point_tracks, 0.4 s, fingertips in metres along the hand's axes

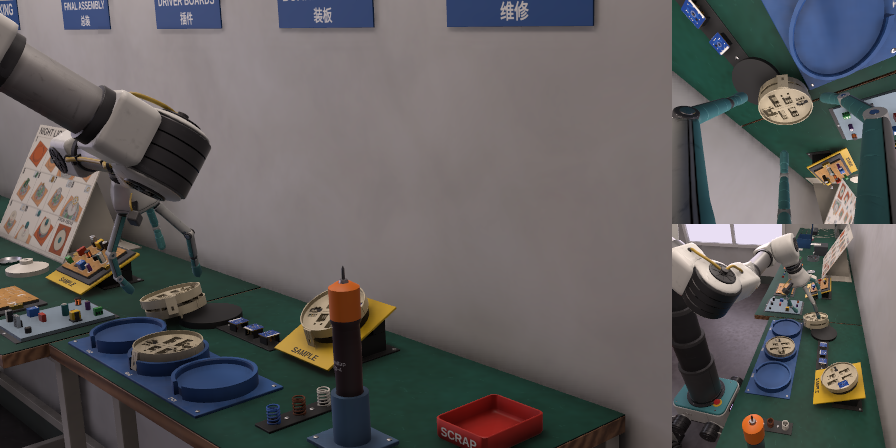R -305 76 1785, 17 78 60, -92 -8 37, 123, tips 0 -68 199, 58 34 200, -58 34 200. Camera 1344, -6 -97 -23
0: (141.9, 212.9, 1.713)
1: (197.0, 270.5, 1.759)
2: (127.1, 262.6, 1.812)
3 thumb: (0.000, -0.068, 0.199)
4 index: (0.058, 0.034, 0.200)
5 middle: (-0.058, 0.034, 0.200)

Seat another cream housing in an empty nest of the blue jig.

0: (143.5, 212.8, 1.743)
1: (198.1, 272.3, 1.769)
2: (129.9, 271.1, 1.826)
3 thumb: (0.000, -0.069, 0.199)
5 middle: (-0.059, 0.034, 0.200)
